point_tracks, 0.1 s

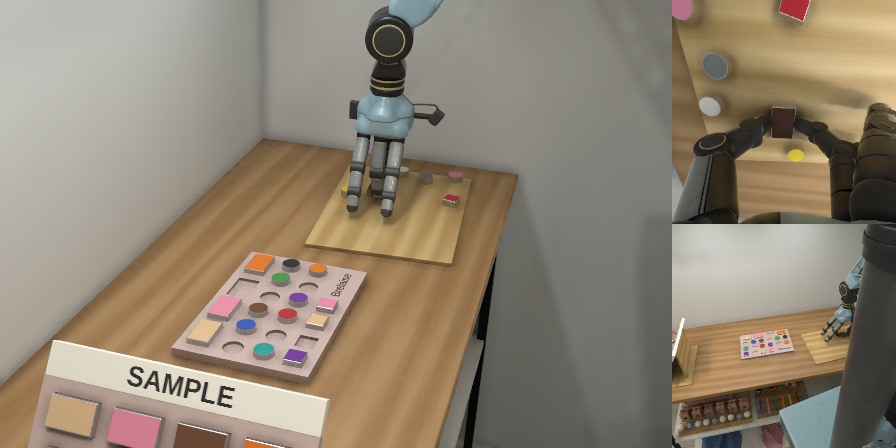R 85 -75 1606, -3 89 46, -24 44 -86, 28, tips 0 -28 176, 30 113 167, 0 23 178, -30 110 167. Camera 694, 3 -89 -46
0: (384.3, 120.6, 1.551)
1: (383.5, 176.8, 1.627)
2: (378.4, 187.4, 1.585)
3: (0.000, -0.028, 0.176)
4: (0.030, 0.113, 0.167)
5: (0.000, 0.023, 0.178)
6: (-0.030, 0.110, 0.167)

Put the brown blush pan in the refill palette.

0: (384.6, 116.8, 1.547)
1: (383.0, 175.1, 1.616)
2: (379.5, 182.2, 1.587)
3: (0.000, -0.024, 0.175)
5: (0.000, 0.019, 0.177)
6: (-0.030, 0.105, 0.170)
